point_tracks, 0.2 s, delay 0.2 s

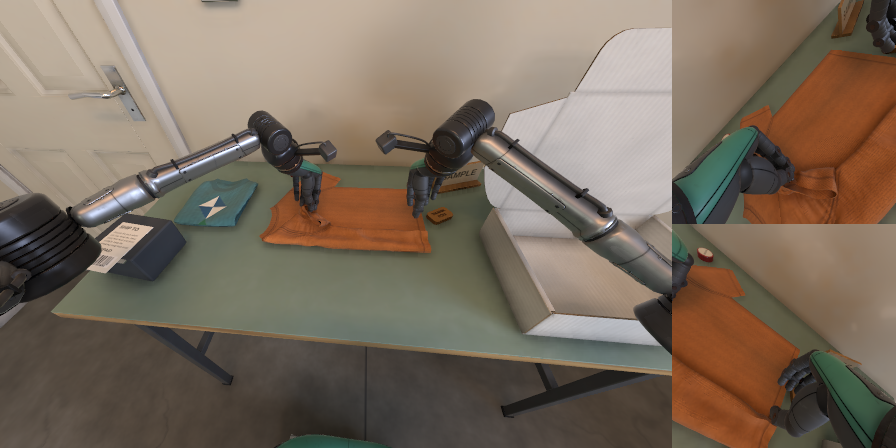R 175 -39 535, 2 80 60, 11 -60 79, 30, tips 15 24 124, 21 69 125, 4 69 125, -13 70 122, -28 72 109. L -60 -46 598, 1 83 56, -37 52 -77, 0, tips 16 -42 125, 21 -49 125, 6 -51 127, -13 -47 121, -27 -49 109. Base. Head 7 33. Camera 424, -2 -70 -71
0: (424.9, 152.8, 0.462)
1: (415.4, 211.7, 0.515)
2: (412.0, 199.5, 0.555)
3: (0.015, 0.024, 0.124)
4: (0.021, 0.069, 0.125)
5: (0.004, 0.069, 0.125)
6: (-0.013, 0.070, 0.122)
7: (-0.028, 0.072, 0.109)
10: (307.4, 157.0, 0.531)
11: (309.0, 206.3, 0.590)
12: (312.6, 202.6, 0.606)
13: (0.016, -0.042, 0.125)
14: (0.021, -0.049, 0.125)
15: (0.006, -0.051, 0.127)
16: (-0.013, -0.047, 0.121)
17: (-0.027, -0.049, 0.109)
base: (0.000, 0.000, 0.000)
head: (0.114, 0.580)

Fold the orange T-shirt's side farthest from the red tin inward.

0: (424.9, 152.8, 0.463)
1: (415.4, 211.7, 0.515)
2: (412.0, 199.5, 0.555)
5: (0.004, 0.070, 0.125)
10: (310.2, 156.2, 0.555)
11: (310.1, 205.7, 0.602)
12: (313.9, 202.9, 0.618)
13: (0.019, -0.078, 0.105)
14: (0.019, -0.029, 0.116)
15: (0.005, -0.037, 0.119)
16: (-0.013, -0.048, 0.122)
